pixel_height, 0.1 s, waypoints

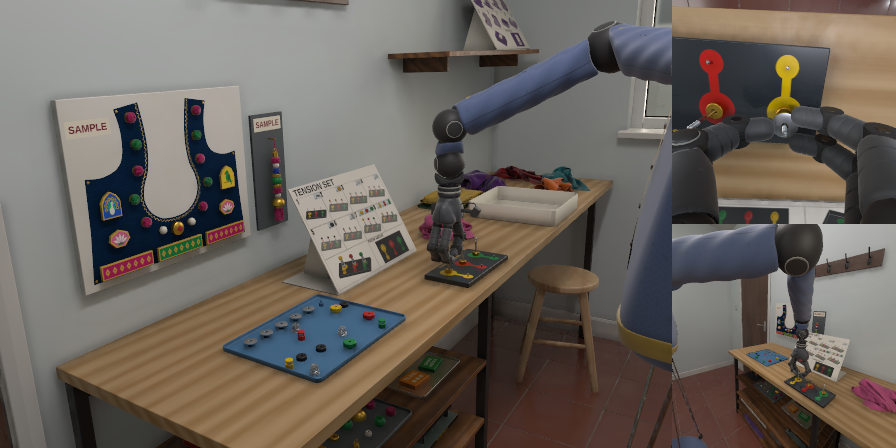R 285 528 1529, 0 100 0, -60 0 -80, 14, tips 0 -21 159, 15 16 160, -15 16 160. Camera 581, -1 26 96, 100 4 0

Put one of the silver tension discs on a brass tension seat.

R448266032500500500486t500503499i500497499m500497499
